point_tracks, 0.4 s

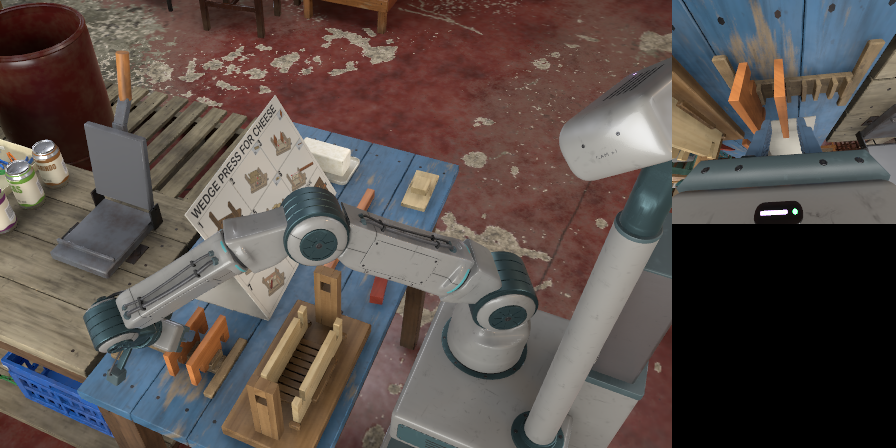R -299 204 1196, 23 21 95, -92 -28 28, 36. Base. Camera 1888, 0 -70 -71
0: (145.1, 327.3, 1.082)
1: (190.3, 335.5, 1.188)
2: (165.6, 325.8, 1.204)
base: (0.000, 0.000, 0.000)

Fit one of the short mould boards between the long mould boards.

0: (148.1, 334.0, 1.097)
1: (192.4, 341.5, 1.203)
2: (168.0, 331.8, 1.219)
